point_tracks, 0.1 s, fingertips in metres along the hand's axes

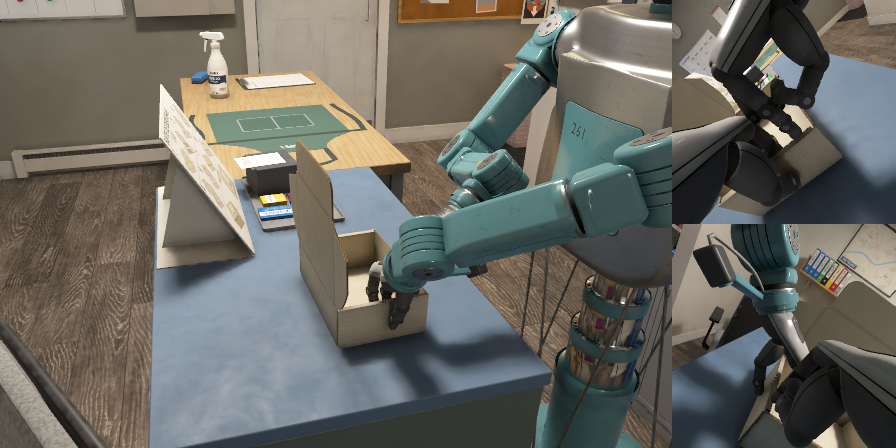R 127 99 905, -23 95 21, -93 -14 -35, 0, tips 21 44 81, 17 48 124, 6 44 74. L 84 150 904, -2 87 49, 38 46 -80, 8, tips 17 -37 123, 20 -59 125, 4 -61 125. Base. Camera 1430, 0 -89 -45
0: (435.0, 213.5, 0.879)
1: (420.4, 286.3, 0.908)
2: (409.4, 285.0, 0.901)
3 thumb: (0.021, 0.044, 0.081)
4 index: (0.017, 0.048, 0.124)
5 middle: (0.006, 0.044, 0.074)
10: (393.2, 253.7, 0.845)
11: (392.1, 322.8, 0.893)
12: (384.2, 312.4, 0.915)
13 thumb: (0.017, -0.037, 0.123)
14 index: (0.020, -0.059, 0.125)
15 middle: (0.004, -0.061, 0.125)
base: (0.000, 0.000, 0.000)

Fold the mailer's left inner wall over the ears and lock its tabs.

0: (431.5, 223.2, 0.885)
1: (418.6, 294.7, 0.918)
2: (407.5, 293.8, 0.911)
4 index: (0.017, 0.049, 0.124)
5 middle: (0.006, 0.044, 0.076)
10: (393.4, 253.7, 0.846)
11: (391.1, 322.2, 0.895)
12: (384.4, 313.4, 0.914)
13 thumb: (0.017, -0.038, 0.123)
14 index: (0.020, -0.055, 0.124)
15 middle: (0.004, -0.060, 0.125)
